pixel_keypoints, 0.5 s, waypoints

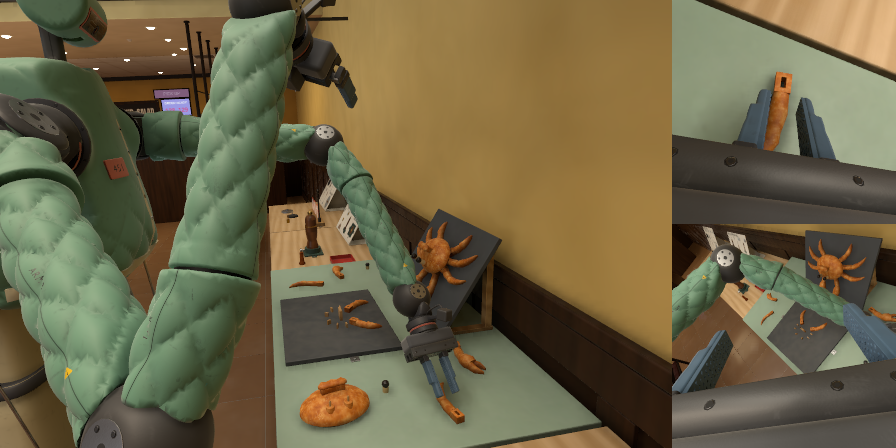R -27 -227 708, 29 21 93, 86 37 -35, 110. L 232 348 878, 26 83 -49, -95 13 -29, 27. Camera 1469, -6 -97 -24

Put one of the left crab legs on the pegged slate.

R456235501452285501517315501 L588681504599766505619758505
